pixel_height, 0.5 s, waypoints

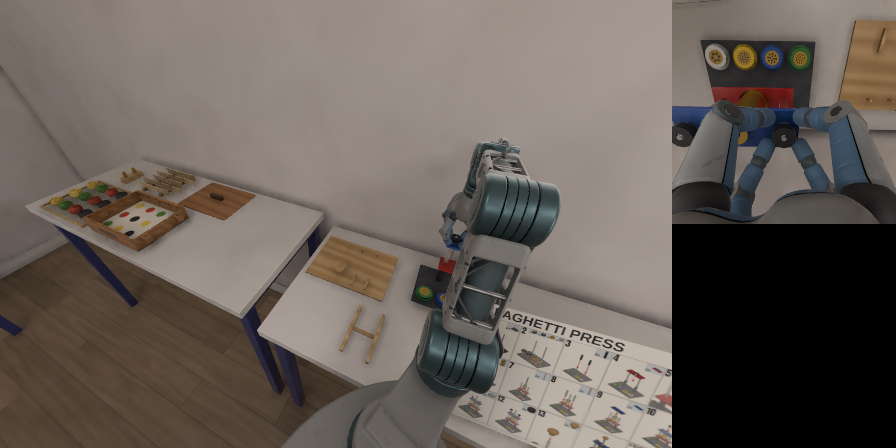R 367 530 567, 0 100 0, -36 0 93, 36, tips 0 -27 157, 28 0 158, 0 28 157, -29 0 158. Base. Camera 759, 0 64 77, 100 0 0

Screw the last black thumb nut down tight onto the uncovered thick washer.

R455236228500455500501t500500500i500500500r502500500
